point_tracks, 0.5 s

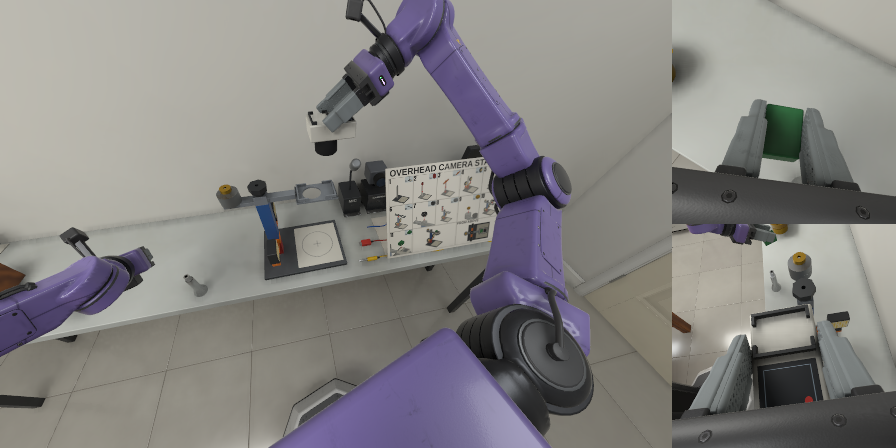R -15 -214 441, -76 55 35, -24 -73 64, 56. L -489 85 551, -43 -7 90, 83 -42 37, 31. Base. Camera 658, 0 -66 -75
0: (377.4, 65.7, 0.399)
1: (331.6, 122.8, 0.416)
2: (323.3, 106.8, 0.465)
10: (114.0, 270.1, 0.443)
11: (147.9, 252.7, 0.560)
12: (124.0, 262.6, 0.541)
base: (0.000, 0.000, 0.000)

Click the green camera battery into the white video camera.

0: (376.1, 65.4, 0.398)
1: (329.6, 121.4, 0.419)
2: (322.5, 107.5, 0.461)
10: (112.7, 271.1, 0.442)
11: (144.8, 254.3, 0.557)
12: (125.4, 262.3, 0.542)
base: (0.000, 0.000, -0.045)
